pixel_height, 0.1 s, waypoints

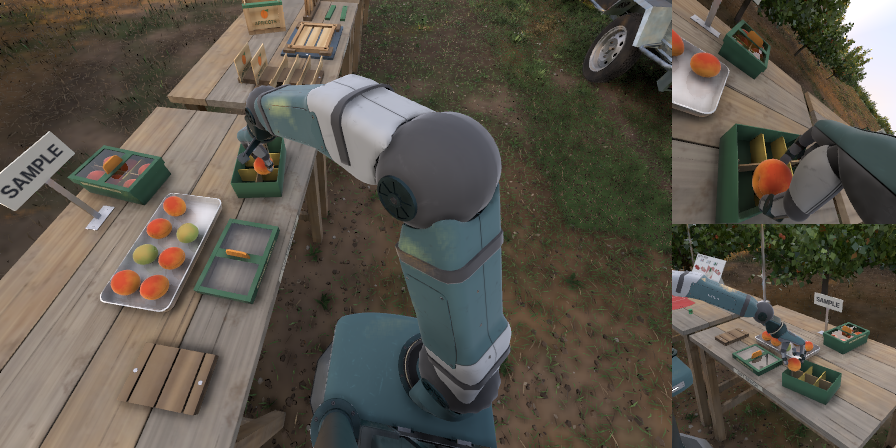R -200 480 505, 8 99 9, -73 0 68, 30, tips 15 15 124, 15 76 125, 6 45 64. Base. Camera 594, 0 84 54, 100 0 0

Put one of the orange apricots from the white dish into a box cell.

R264171073500500500485t500507499i500494499m500500500 B500500500
